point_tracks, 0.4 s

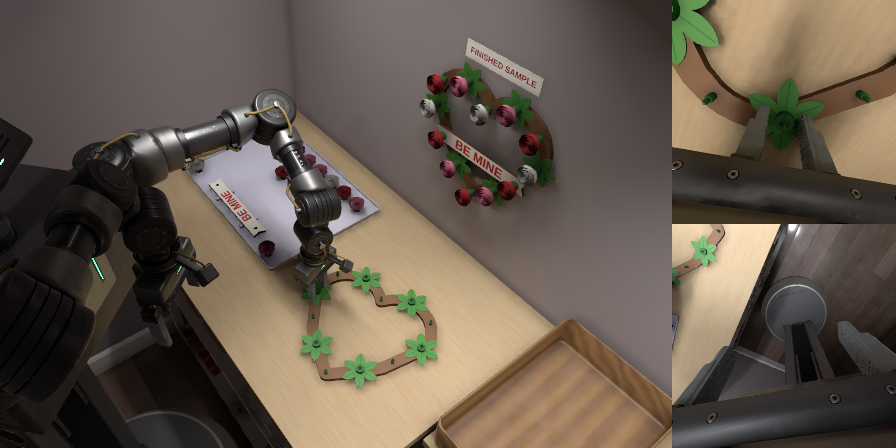R -257 139 940, 2 69 72, -22 71 -67, 110. L -48 164 1454, 2 69 72, -63 57 -53, 32. Base. Camera 1190, -2 -69 -72
0: (161.0, 260.5, 0.853)
1: (193.6, 276.8, 0.984)
2: (161.8, 341.1, 0.897)
10: (314.0, 257.0, 1.367)
11: (309.6, 294.1, 1.440)
12: (322.7, 281.1, 1.467)
base: (0.000, 0.000, 0.000)

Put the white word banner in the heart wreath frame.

0: (160.8, 260.6, 0.853)
1: (193.6, 276.8, 0.984)
2: (161.8, 341.1, 0.897)
10: (307.5, 238.8, 1.356)
11: (305.1, 278.3, 1.426)
12: (318.6, 265.7, 1.453)
